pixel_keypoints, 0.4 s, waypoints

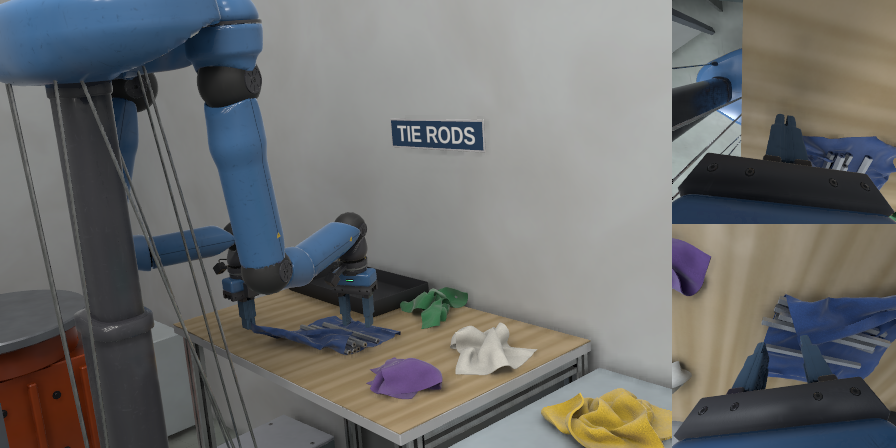R 51 224 1829, 9 96 27, -92 -3 40, 46. L -216 246 1934, 10 97 22, 80 -21 57, 2. Base. Camera 1544, -9 -97 -22

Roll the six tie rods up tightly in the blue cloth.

R512568512529644505505636515 L407577500417643501408649499
